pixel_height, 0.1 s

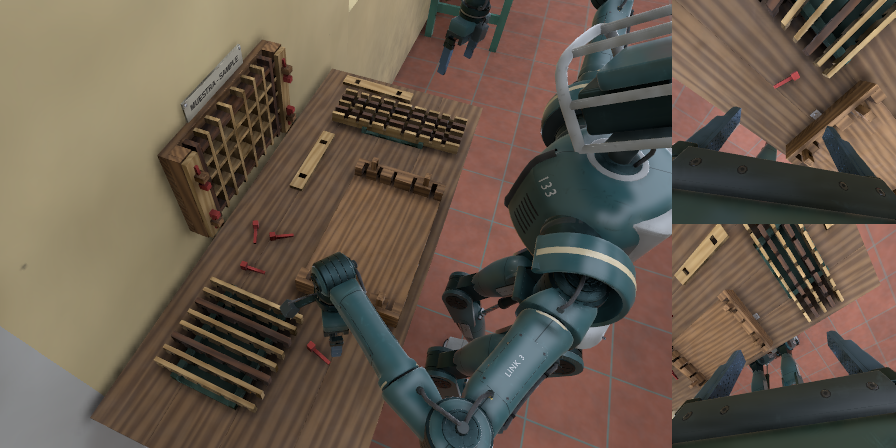R 320 690 1023, -9 100 -2, 70 8 71, 110. L 4 869 374, 0 100 1, -12 0 99, 110. Base. Camera 1039, 1 81 59, 100 -1 0

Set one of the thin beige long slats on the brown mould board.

R456050346494539507500 L332323170 B500500500
